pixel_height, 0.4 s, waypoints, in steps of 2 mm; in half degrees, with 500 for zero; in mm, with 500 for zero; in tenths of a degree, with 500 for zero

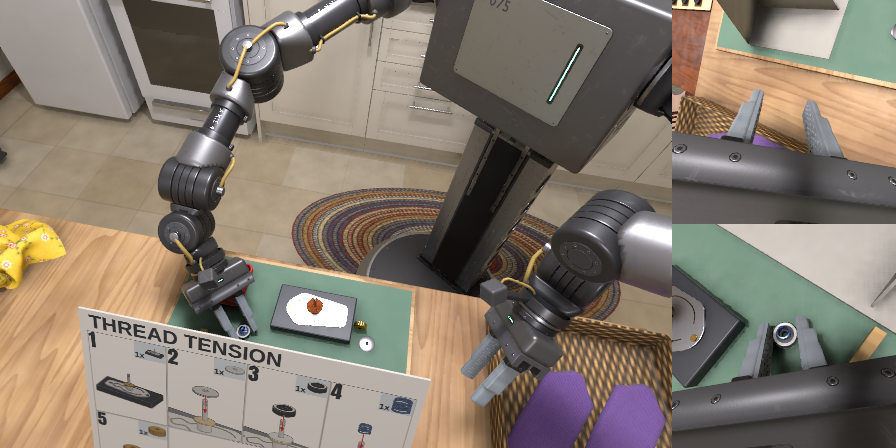R -126 711 298, 43 71 -56, -79 0 -61, 26. L 234 583 174, -46 76 -45, 7 54 84, 44. Base. Camera 1540, 5 79 61, 100 -6 0

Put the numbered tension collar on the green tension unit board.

R242329414500500500518 L475381478 B500500500
